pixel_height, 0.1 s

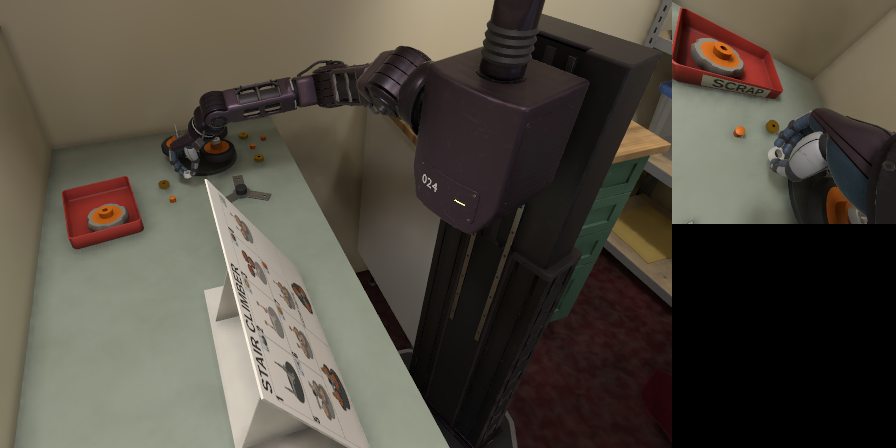R -346 691 996, 0 100 -1, -95 0 31, 12, tips 12 27 104, 20 53 105, 6 51 105, -8 34 51, -17 33 46. Base. Camera 746, 2 65 76, 100 -2 0

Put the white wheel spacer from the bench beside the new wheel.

R181147100500517500488t501510497i499495499m500495498r500500499l500499499 B500500500
